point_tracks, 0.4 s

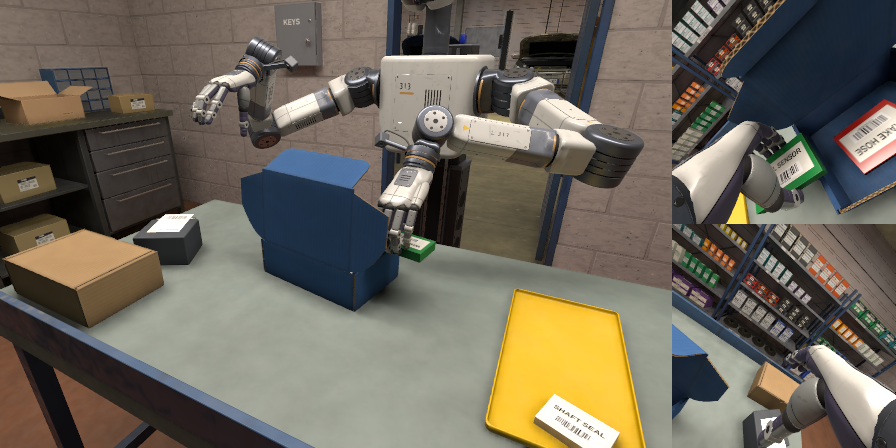R -245 -219 859, -17 98 6, -45 -2 -89, 96, tips 15 -12 123, 21 105 124, 4 106 126, -12 107 122, -28 105 102. L 113 29 742, 4 92 38, 63 -32 71, 60, tips 15 -7 125, 21 -82 125, 4 -82 125, -13 -82 122, -28 -78 109. Base. Camera 450, -1 -92 -40
0: (233.5, 70.2, 0.852)
1: (242.4, 130.6, 0.911)
2: (205.7, 117.7, 0.808)
3: (0.015, -0.012, 0.123)
4: (0.021, 0.105, 0.124)
5: (0.004, 0.106, 0.126)
6: (-0.012, 0.107, 0.122)
7: (-0.028, 0.105, 0.102)
10: (395.0, 177.7, 0.697)
11: (403.9, 231.3, 0.771)
12: (382.4, 245.6, 0.714)
13: (0.015, -0.007, 0.125)
14: (0.021, -0.082, 0.125)
15: (0.004, -0.082, 0.125)
16: (-0.013, -0.082, 0.122)
17: (-0.028, -0.078, 0.109)
base: (0.000, 0.000, 0.000)

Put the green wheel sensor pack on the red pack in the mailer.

0: (233.5, 70.1, 0.852)
1: (242.4, 130.6, 0.911)
2: (205.7, 117.6, 0.808)
3: (0.016, -0.012, 0.123)
4: (0.021, 0.106, 0.125)
6: (-0.012, 0.106, 0.122)
10: (347.6, 169.0, 0.751)
11: (358.1, 220.9, 0.820)
12: (339.3, 231.2, 0.773)
13: (0.015, -0.019, 0.124)
14: (0.021, -0.076, 0.125)
15: (0.004, -0.080, 0.125)
16: (-0.012, -0.080, 0.122)
